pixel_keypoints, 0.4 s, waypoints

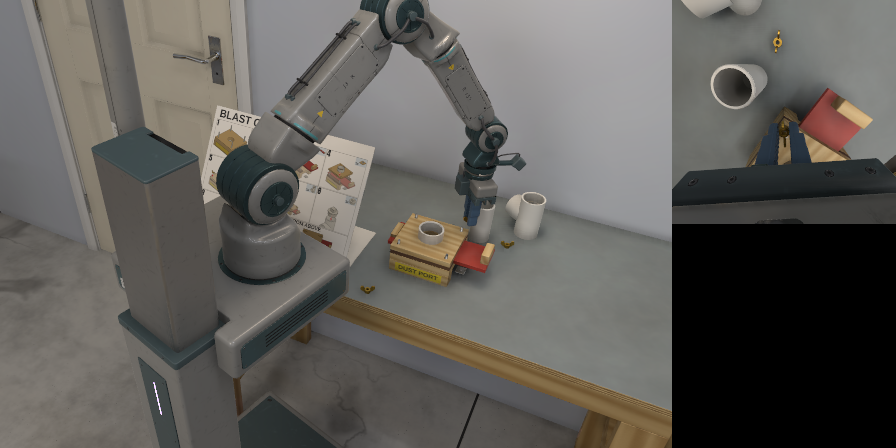R 309 -14 1445, -2 80 60, 22 59 -78, 12. Base. Camera 944, 2 -80 -59

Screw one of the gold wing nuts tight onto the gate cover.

R641427500632488497635497504 B500500500
